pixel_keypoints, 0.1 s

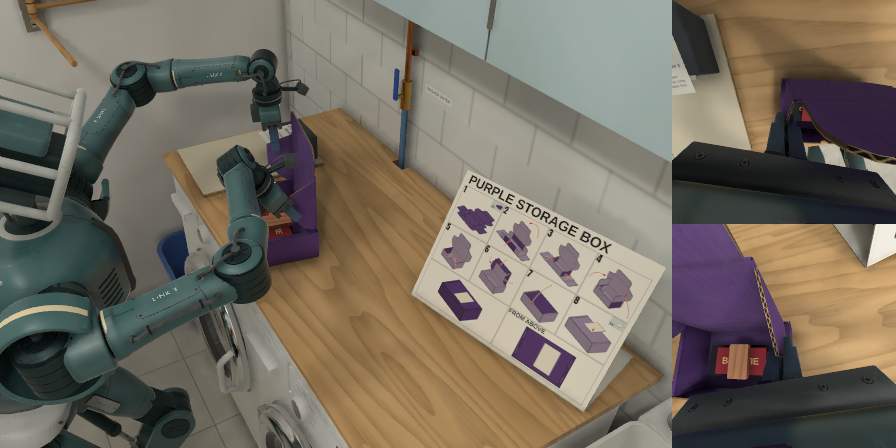R -93 -22 1403, 51 47 72, 49 54 -69, 2. L -149 -194 1550, 8 78 62, 12 61 -78, 2. Base. Camera 980, 0 -79 -61

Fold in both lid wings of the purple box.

R419439517454480506455486509 L428322495438389498437385494 B500500500
